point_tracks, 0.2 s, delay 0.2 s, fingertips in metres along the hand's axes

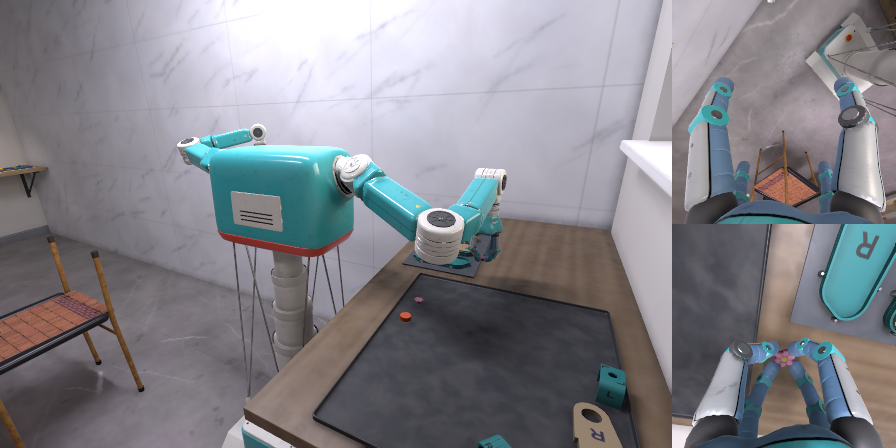R 414 91 989, 5 95 32, 89 -18 42, 20, tips 0 -16 123, 15 0 122, 0 17 123, -16 0 122. L -329 -199 1597, 5 94 33, 87 13 -48, 126, tips 0 73 123, 73 0 123, 0 -73 123, -73 0 123. Base. Camera 509, -5 -94 -33
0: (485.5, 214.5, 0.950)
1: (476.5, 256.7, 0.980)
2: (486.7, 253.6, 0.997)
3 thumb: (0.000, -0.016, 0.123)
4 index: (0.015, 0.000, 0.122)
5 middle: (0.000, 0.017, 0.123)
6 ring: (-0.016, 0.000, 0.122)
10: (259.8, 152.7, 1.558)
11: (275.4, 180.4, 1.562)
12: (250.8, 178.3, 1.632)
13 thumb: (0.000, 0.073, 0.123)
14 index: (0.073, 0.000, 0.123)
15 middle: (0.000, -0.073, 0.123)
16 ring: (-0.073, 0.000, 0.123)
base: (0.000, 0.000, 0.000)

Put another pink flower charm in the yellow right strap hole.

0: (478.7, 202.1, 1.065)
1: (472.5, 239.7, 1.098)
2: (478.4, 238.0, 1.109)
3 thumb: (0.000, -0.013, 0.121)
4 index: (0.009, -0.001, 0.120)
5 middle: (0.000, 0.012, 0.122)
6 ring: (-0.010, -0.001, 0.119)
10: (259.8, 152.7, 1.558)
11: (275.4, 180.4, 1.562)
12: (250.8, 178.3, 1.633)
